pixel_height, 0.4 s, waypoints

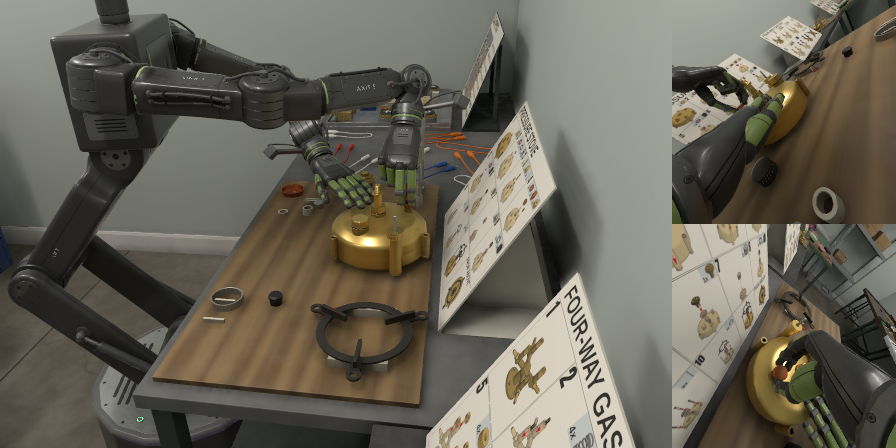R 116 488 1032, 0 100 0, -28 0 -96, 18, tips 14 30 124, 23 63 125, 6 62 125, -10 42 56, -22 42 51. L -28 571 1128, 18 92 -34, -42 38 82, 31, tips 55 -104 74, 27 -145 93, 5 -154 101, -18 -145 97, -40 -123 85. Base. Camera 601, -3 46 89, 100 5 0

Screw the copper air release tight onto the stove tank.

R408196113500495500487t500499500i500501500m500501500r500499500l500500500 L336221014508499505484t500500500i500501503m500528522r500502503l500500500
